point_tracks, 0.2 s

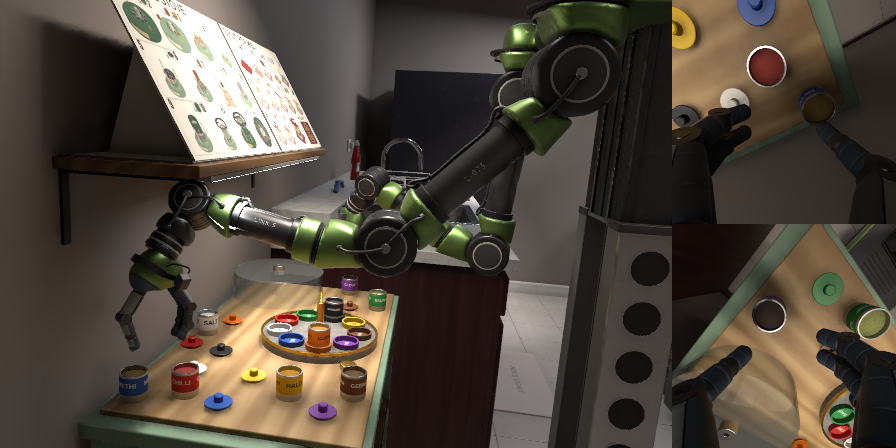R 39 99 1466, -6 98 18, 64 17 -75, 64, tips 0 -41 145, 12 40 146, -12 40 147. L -310 193 902, -5 98 18, -69 10 -72, 64, tips 0 41 145, 12 -40 147, -12 -40 147. Base. Camera 477, 5 -98 -18
0: (351.4, 216.1, 1.445)
1: (339.2, 254.8, 1.497)
2: (358.8, 261.4, 1.434)
3: (0.000, -0.041, 0.145)
4: (0.012, 0.040, 0.146)
5: (-0.012, 0.040, 0.147)
10: (155.6, 267.6, 0.881)
11: (133.0, 340.9, 0.872)
12: (178.4, 328.6, 0.933)
13: (0.000, 0.041, 0.145)
14: (0.012, -0.040, 0.147)
15: (-0.012, -0.040, 0.147)
base: (0.000, 0.000, 0.000)

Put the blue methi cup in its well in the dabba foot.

0: (351.3, 216.1, 1.444)
1: (339.1, 254.8, 1.497)
2: (358.8, 261.4, 1.434)
5: (-0.012, 0.041, 0.147)
10: (135.0, 276.8, 0.852)
11: (110.6, 352.9, 0.842)
12: (158.7, 339.2, 0.905)
13: (0.000, 0.042, 0.145)
14: (0.012, -0.041, 0.147)
15: (-0.012, -0.041, 0.147)
